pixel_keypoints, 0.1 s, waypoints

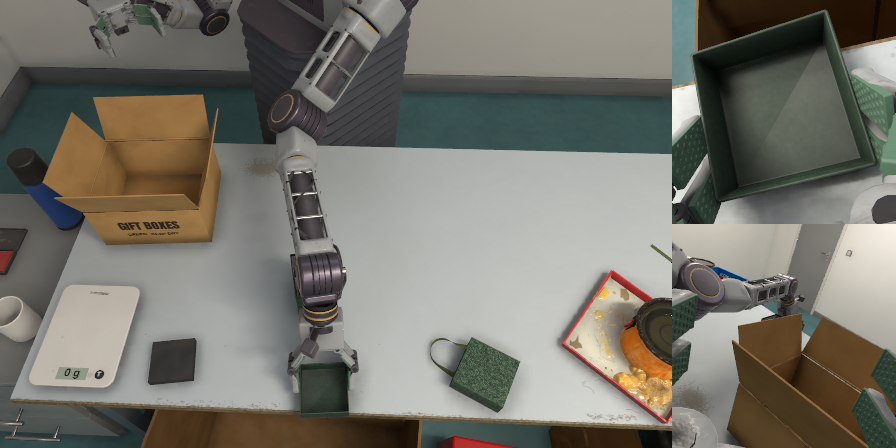R -447 -418 1085, 63 67 -39, -77 52 -36, 112. L -24 302 943, 3 92 38, -100 4 -2, 92. Camera 968, -1 -57 -82

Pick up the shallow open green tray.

R277181500 L485651497459731497513727497
